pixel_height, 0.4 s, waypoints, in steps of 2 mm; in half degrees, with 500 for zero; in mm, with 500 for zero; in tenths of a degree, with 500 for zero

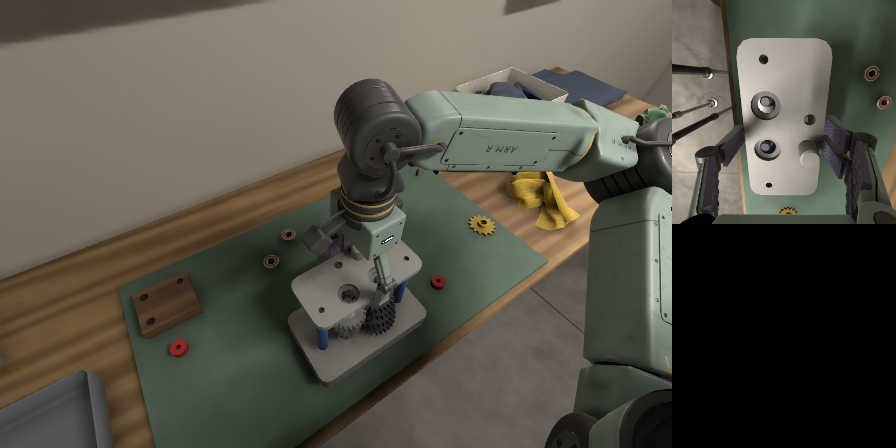R 39 418 272, 0 100 0, -56 0 83, 92. Base. Camera 1421, 1 75 66, 100 -1 0

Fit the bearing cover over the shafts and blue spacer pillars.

R359272501500502500489 B500500500
